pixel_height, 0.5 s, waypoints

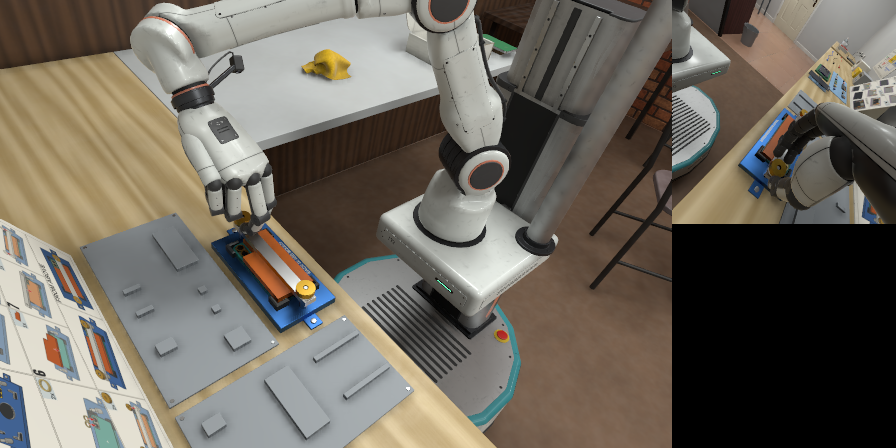R -98 545 607, 1 100 -1, 73 -1 -68, 31, tips 21 40 177, 34 92 178, 9 92 178, -14 57 94, -30 55 85. Base. Camera 616, 8 67 74, 99 -12 0

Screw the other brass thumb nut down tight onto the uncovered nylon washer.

R241213069500502499490t500505500i500495500m500494500r500500500l500501499 B500500500
